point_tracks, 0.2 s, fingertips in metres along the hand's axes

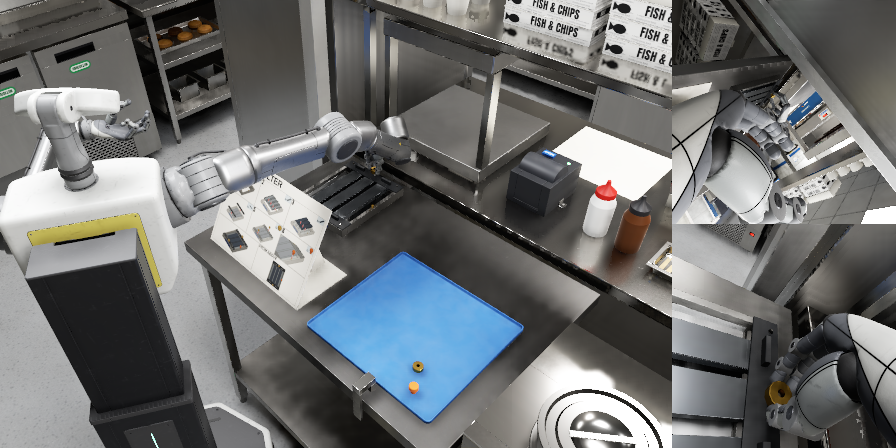R 133 -187 2042, 5 77 64, -38 -58 72, 19, tips 16 33 134, 26 69 135, 7 68 135, -11 46 60. L -615 -354 1854, 74 -57 -34, -65 -49 -59, 50, tips 13 -17 134, 26 -84 135, 7 -84 135, -11 -44 71. Base. Camera 2113, -5 -76 -65
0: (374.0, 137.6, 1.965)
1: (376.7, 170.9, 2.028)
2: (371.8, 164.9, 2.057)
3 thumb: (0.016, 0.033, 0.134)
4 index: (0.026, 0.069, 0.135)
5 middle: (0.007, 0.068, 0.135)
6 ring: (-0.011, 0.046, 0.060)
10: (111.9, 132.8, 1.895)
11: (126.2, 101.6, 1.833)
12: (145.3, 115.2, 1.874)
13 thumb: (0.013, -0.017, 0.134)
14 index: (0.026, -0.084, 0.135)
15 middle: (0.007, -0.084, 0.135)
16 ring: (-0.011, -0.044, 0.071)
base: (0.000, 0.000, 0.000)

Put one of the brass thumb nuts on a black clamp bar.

0: (373.9, 138.3, 1.967)
1: (375.7, 170.3, 2.036)
2: (372.7, 166.6, 2.053)
3 thumb: (0.015, 0.048, 0.130)
4 index: (0.024, 0.059, 0.132)
5 middle: (0.007, 0.065, 0.134)
10: (111.9, 132.8, 1.895)
11: (126.1, 101.6, 1.833)
12: (145.3, 115.2, 1.874)
13 thumb: (0.013, -0.018, 0.134)
14 index: (0.026, -0.085, 0.135)
15 middle: (0.007, -0.085, 0.135)
